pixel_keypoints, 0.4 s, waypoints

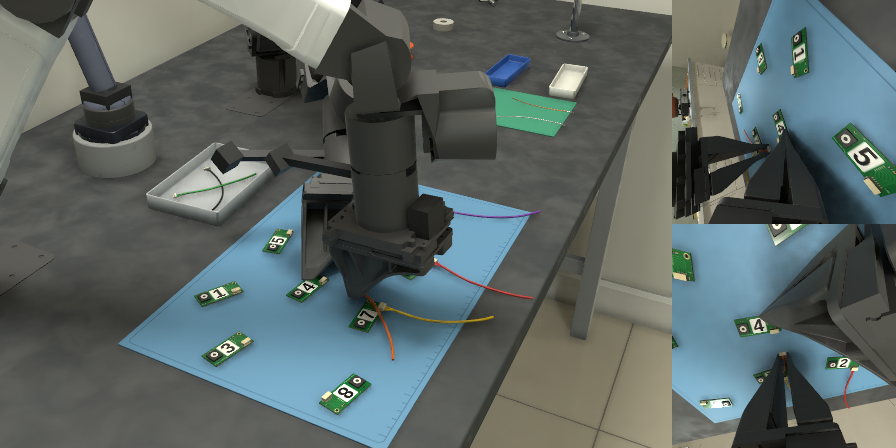R 19 60 753, 11 85 51, 55 -48 69, 8. L -28 46 780, 1 94 -34, -8 34 94, 0. Camera 468, -1 -84 -54

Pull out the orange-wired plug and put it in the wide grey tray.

R490326490493505494507492485 L479371515475533521476525521
